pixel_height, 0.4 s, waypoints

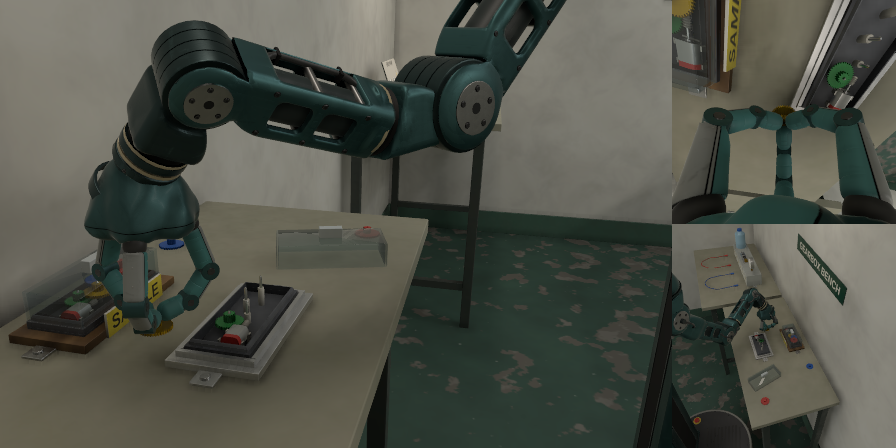R -170 271 510, 0 100 0, 90 0 -44, 5, tips 0 -11 135, 10 6 136, -9 5 136. Base. Camera 315, 0 32 95, 100 -1 0

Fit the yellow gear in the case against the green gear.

R216290057500514500495t500503498i495497496m505497496 B500500500
